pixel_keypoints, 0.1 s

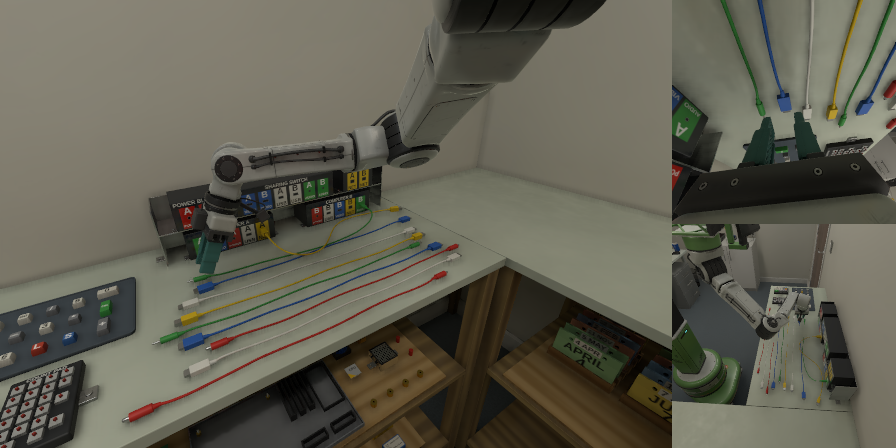R -278 84 650, -33 92 21, 53 37 -77, 30. Base. Camera 419, -3 -89 -45

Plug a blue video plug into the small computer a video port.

R384482502367552502372568502 B500500500
